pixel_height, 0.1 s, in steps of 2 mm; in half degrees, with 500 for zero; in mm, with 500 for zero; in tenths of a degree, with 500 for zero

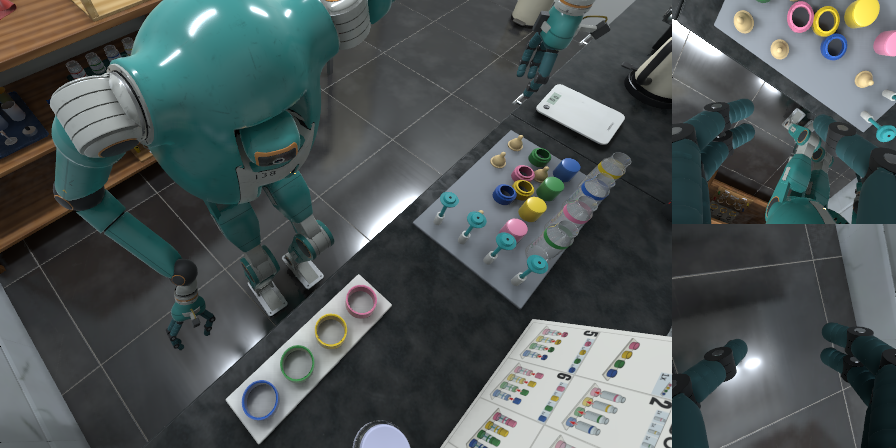R -388 1071 245, -5 86 -51, -79 -34 -50, 61, tips 0 -39 145, 12 39 146, -12 39 146. L 419 469 638, 0 100 -1, -22 -1 -97, 49, tips 0 33 146, 12 -32 147, -12 -32 147. Base. Camera 1536, 3 86 51, 100 -3 0

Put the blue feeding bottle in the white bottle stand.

R192336233500500500499t500500500i500500500m500500500 L528079534500500500501t500500500i500500500m500500500 B522506433
